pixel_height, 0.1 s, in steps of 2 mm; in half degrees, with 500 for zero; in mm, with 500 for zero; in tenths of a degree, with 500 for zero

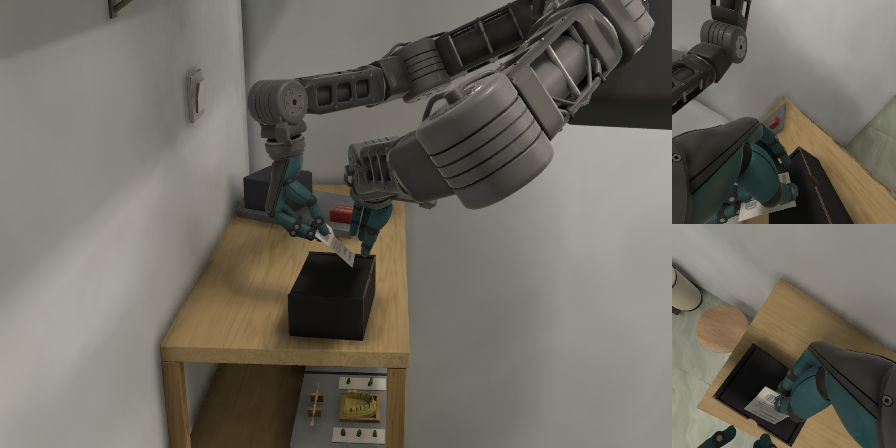R -33 462 1192, 70 70 -10, -70 71 11, 0, tips 15 40 124, 21 50 125, 4 51 125, -12 47 122. L 47 470 1168, -21 95 21, -17 18 -97, 25, tips 15 -27 124, 21 -67 125, 4 -67 125, -12 -68 122. Base. Camera 1473, 0 35 94, 100 1 0

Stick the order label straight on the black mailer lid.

R320239498503502500500t503515494i500494498m500496498r500500500 L363244497498501499501t500500500i500500500m500500500r500500500 B500500500
